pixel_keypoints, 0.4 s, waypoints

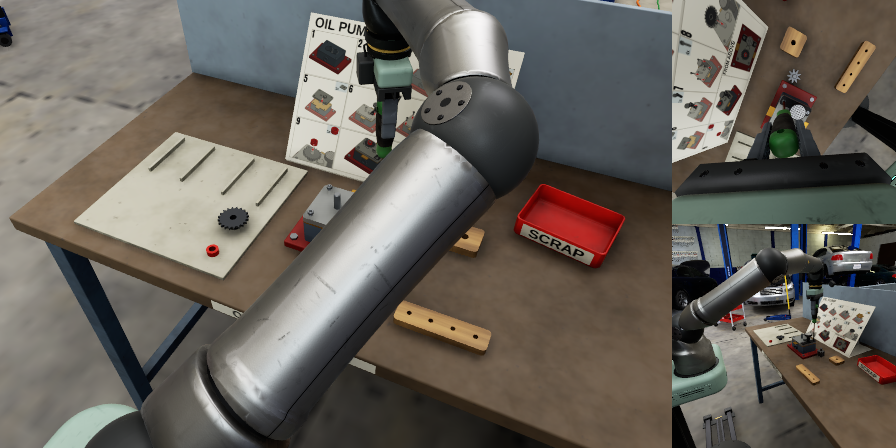R 78 -158 861, 2 71 70, 10 70 -71, 33. Camera 741, -1 -71 -70

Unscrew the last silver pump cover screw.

R554233495548336482551347509
